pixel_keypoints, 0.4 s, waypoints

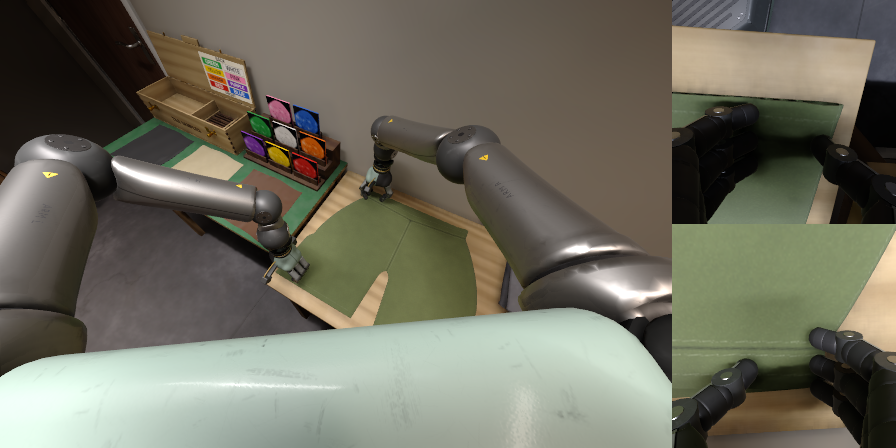R 156 -114 892, 0 52 85, -86 -43 27, 40, tips 0 -30 145, 23 28 146, 0 28 146, -23 28 147. L -148 145 733, 0 53 85, -86 -43 27, 40, tips 0 30 145, 23 -28 146, 0 -28 146, -23 -28 146. Base. Head -5 58. Camera 1478, 0 -53 -85

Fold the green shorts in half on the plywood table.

R543425503544460504533454501t500505500i500495500m500495500r500495500 L448543503449560501461570505t500494500i500505500m500505501r500505500 B500500500
